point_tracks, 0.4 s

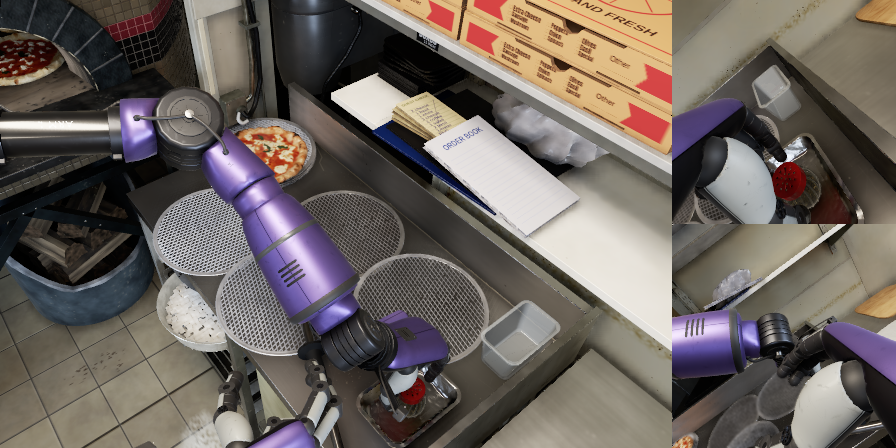R -106 271 1010, -8 -44 90, 100 -6 6, 106, tips 26 16 218, 41 148 219, 11 148 219, -17 71 116, -37 68 104. L 164 355 1260, 0 69 72, -80 43 -42, 54, tips 26 -26 218, 26 -137 219, 11 -76 129, -17 -72 111, -38 -69 101. Camera 2106, 0 -69 -72
0: (272.2, 431.5, 0.903)
1: (237.2, 381.6, 1.007)
2: (309.8, 376.5, 1.014)
3: (0.026, 0.016, 0.218)
4: (0.041, 0.148, 0.219)
5: (0.011, 0.148, 0.219)
6: (-0.017, 0.071, 0.116)
7: (-0.037, 0.068, 0.104)
10: (416.4, 358.0, 1.174)
11: (397.7, 396.8, 1.245)
12: (423.3, 377.9, 1.276)
13: (0.026, -0.026, 0.218)
14: (0.026, -0.137, 0.219)
15: (0.011, -0.076, 0.129)
16: (-0.017, -0.072, 0.111)
17: (-0.038, -0.069, 0.101)

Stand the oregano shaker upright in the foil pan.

0: (272.1, 431.4, 0.903)
1: (237.2, 381.6, 1.007)
2: (309.7, 376.4, 1.014)
3: (0.027, 0.016, 0.217)
4: (0.041, 0.147, 0.219)
5: (0.011, 0.147, 0.219)
10: (416.6, 356.9, 1.170)
11: (397.7, 395.9, 1.241)
12: (423.5, 376.9, 1.272)
15: (0.011, -0.076, 0.130)
16: (-0.017, -0.070, 0.115)
17: (-0.037, -0.069, 0.104)
